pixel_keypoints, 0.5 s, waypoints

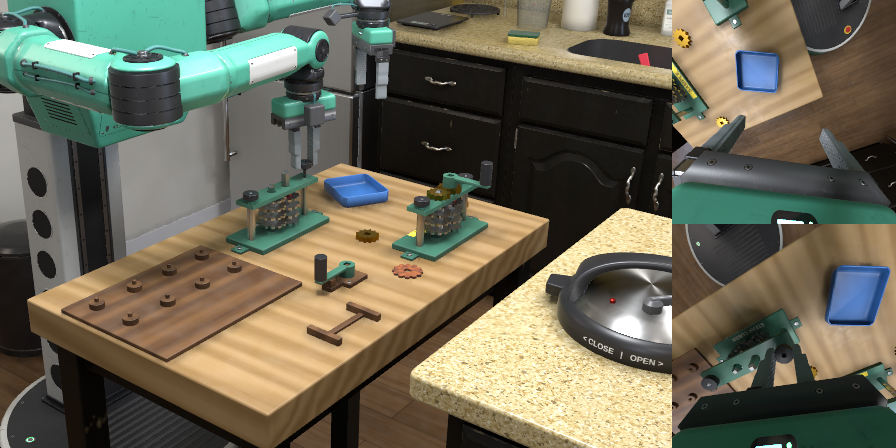R -58 -117 1727, 0 92 40, 82 -23 53, 25. L 70 -280 1898, -1 92 38, -31 -37 88, 110. Base. Camera 699, 1 -92 -40

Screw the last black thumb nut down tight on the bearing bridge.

R467314502459411503477405501 B500500500
